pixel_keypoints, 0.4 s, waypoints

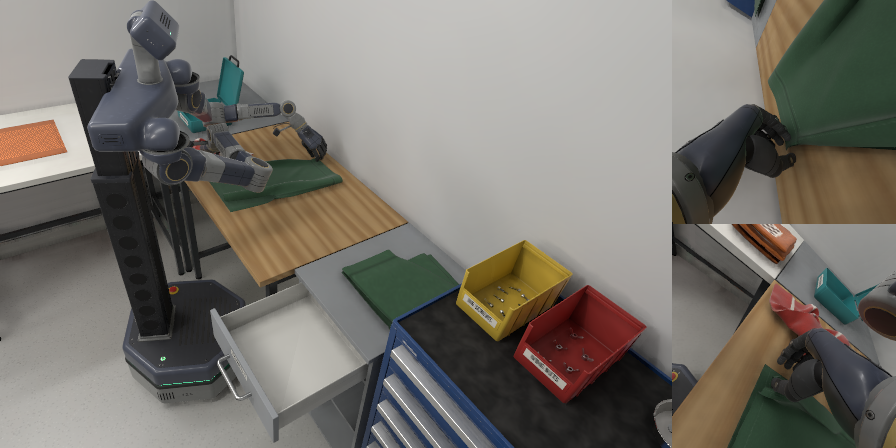R -513 -229 1838, -8 77 63, -52 -57 63, 22, tips 15 27 125, 21 64 125, 4 64 125, -13 65 121, -28 66 109. L -91 -291 1972, 20 57 80, -68 -50 53, 20, tips 15 -29 124, 21 -63 125, 4 -64 125, -13 -64 121, -28 -65 109. Base. Camera 1857, 8 -77 -63

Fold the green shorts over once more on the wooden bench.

R370373498376418496370407501t500492500i500510500m500510500r500510500l500510500 L471367499473393502482400497t500509500i500489501m500490500r500489500l500488500 B500500500
